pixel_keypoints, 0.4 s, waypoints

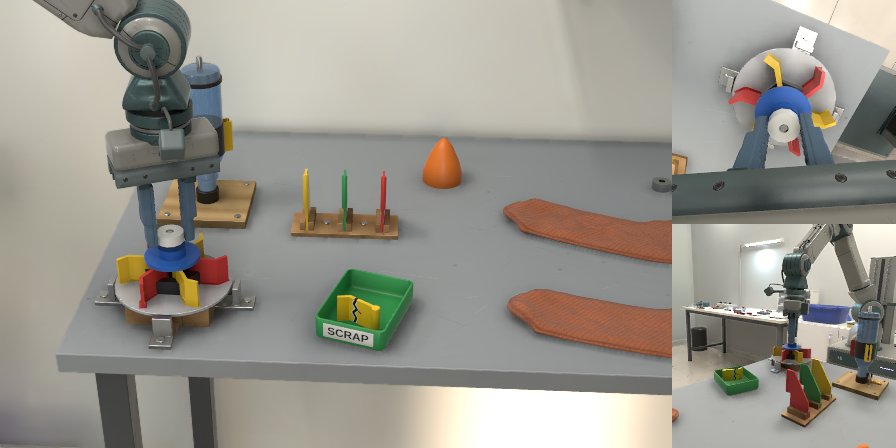R -184 8 1171, 0 87 49, -93 18 -32, 30. Camera 678, 0 -87 -49

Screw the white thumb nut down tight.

R325361501341512490326505511
